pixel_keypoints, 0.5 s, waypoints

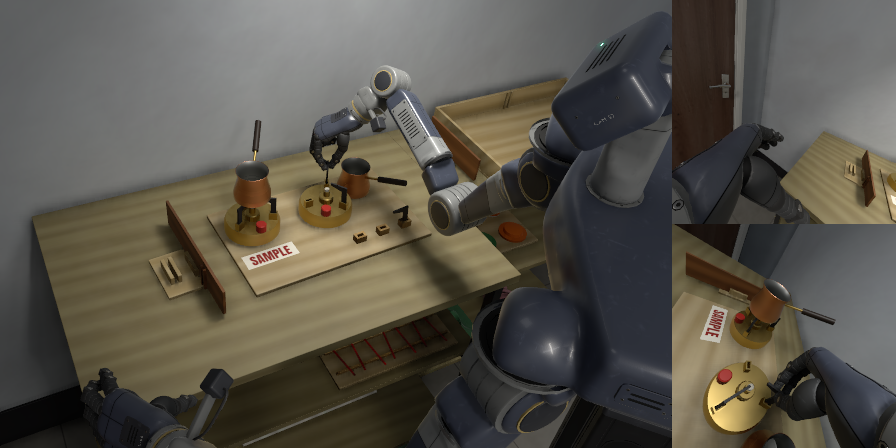R -18 -137 1548, -10 74 66, -99 -7 -8, 0, tips 15 40 124, 23 54 125, 6 54 125, -10 43 56, -22 41 51. L -250 219 903, -9 -6 99, 95 28 10, 96, tips 15 12 123, 21 -106 124, 4 -106 125, -13 -107 122, -28 -104 102. Base. Camera 1052, 8 -74 -67

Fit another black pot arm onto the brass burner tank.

R495348506496415506485414505t501512496i499494497m500494497r500500500l500500500 L292793500354762500268729500 B500500500
